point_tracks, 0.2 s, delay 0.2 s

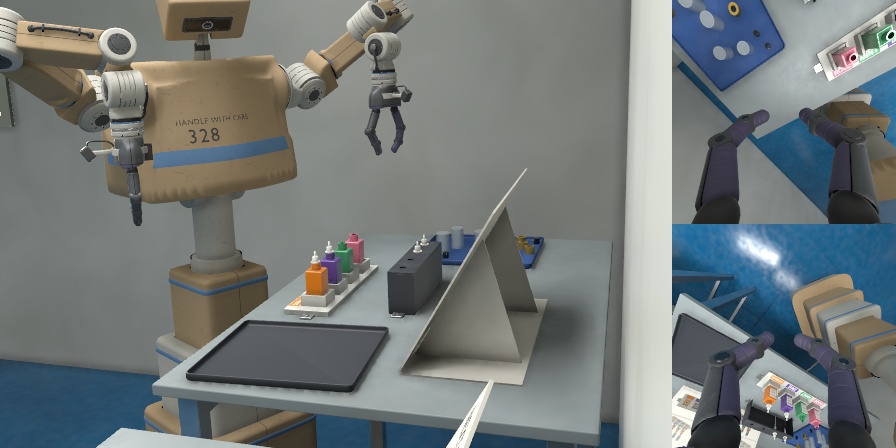R -376 -16 1498, 5 98 22, -29 -19 94, 23, tips 0 -20 146, 0 20 146. L 121 -183 1900, 5 97 22, -76 18 -63, 34, tips 0 26 146, 0 -25 147. Base. Camera 1357, -5 -98 -21
0: (128.9, 150.9, 1.472)
1: (136.3, 216.4, 1.478)
2: (135.1, 212.2, 1.518)
3: (0.000, -0.020, 0.146)
4: (0.000, 0.020, 0.146)
10: (383.7, 95.8, 1.874)
11: (377.4, 147.8, 1.883)
12: (393.7, 145.1, 1.917)
13: (0.000, 0.026, 0.146)
14: (0.000, -0.025, 0.147)
base: (0.000, 0.000, 0.000)

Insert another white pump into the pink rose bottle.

0: (128.8, 151.0, 1.472)
1: (136.1, 216.4, 1.477)
2: (134.9, 212.3, 1.518)
10: (383.4, 95.7, 1.874)
11: (377.1, 147.7, 1.883)
12: (393.6, 145.0, 1.918)
base: (0.014, 0.022, -0.170)
